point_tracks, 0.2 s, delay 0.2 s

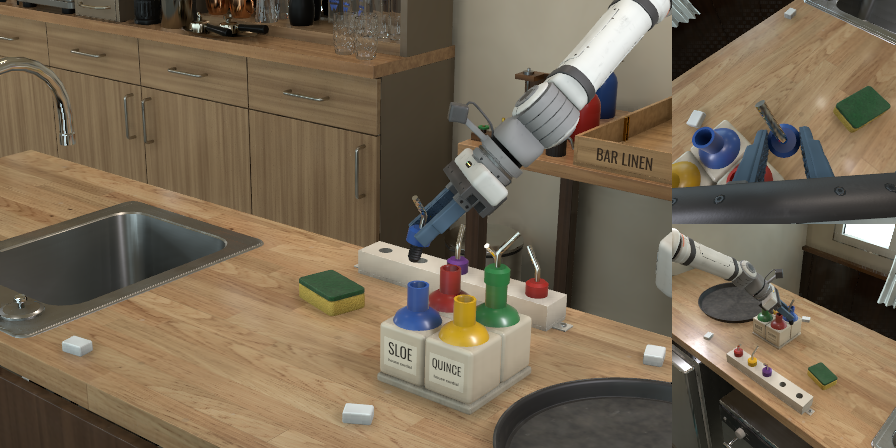R 117 9 1517, -72 68 16, -12 -35 93, 31. Base. Camera 693, -1 -94 -34
0: (487.0, 168.4, 1.498)
1: (425.4, 236.1, 1.494)
2: (418.1, 222.7, 1.541)
base: (0.000, 0.000, 0.000)

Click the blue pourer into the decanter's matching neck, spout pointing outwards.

0: (497.9, 164.5, 1.403)
1: (432.9, 231.8, 1.437)
2: (434.5, 226.6, 1.456)
